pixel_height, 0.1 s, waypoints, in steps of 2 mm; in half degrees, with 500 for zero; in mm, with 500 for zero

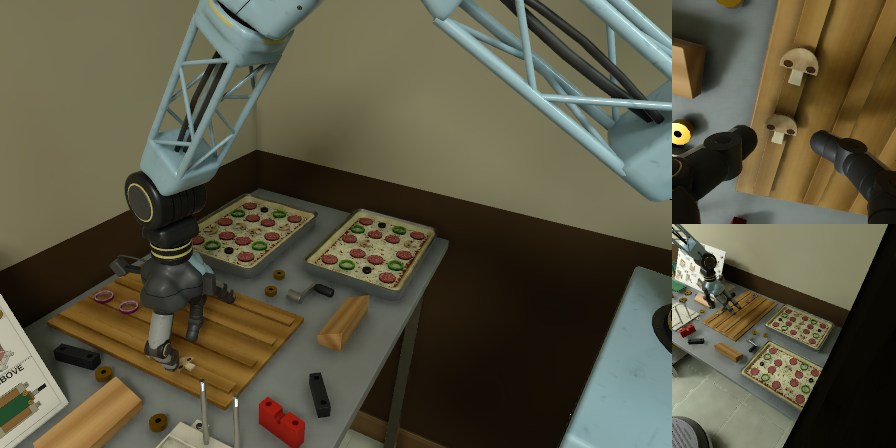R -212 570 628, 0 100 2, 23 -2 97, 45, tips 0 -35 176, 30 123 158, 0 33 178, -30 124 157. Camera 1515, 4 46 89, 100 -8 0

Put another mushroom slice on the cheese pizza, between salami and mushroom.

R182347468500506500499t500500500i500502498m500500500r500500500
